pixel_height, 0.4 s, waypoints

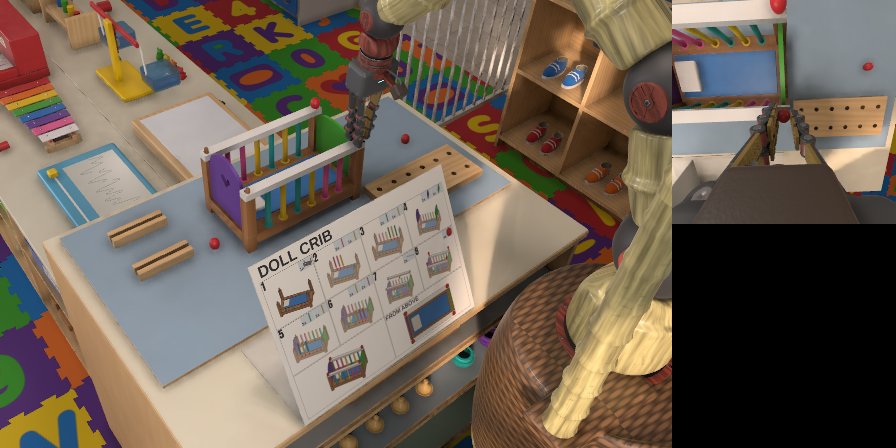R 94 844 1135, -7 99 9, 78 0 62, 19. Base. Camera 1037, 4 70 71, 100 -5 0

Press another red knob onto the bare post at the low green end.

R360136181501500500481 B500499500
